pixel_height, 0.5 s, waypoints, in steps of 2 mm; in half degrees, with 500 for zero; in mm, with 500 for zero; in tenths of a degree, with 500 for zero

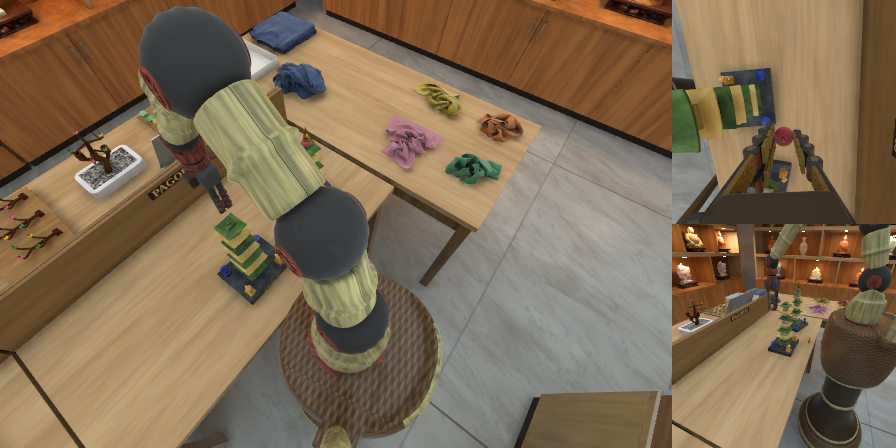R -350 780 523, 0 100 0, -76 0 64, 28. Base. Camera 1832, 0 87 50, 100 0 0

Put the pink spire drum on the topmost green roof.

R214199591499516499491 B500500500
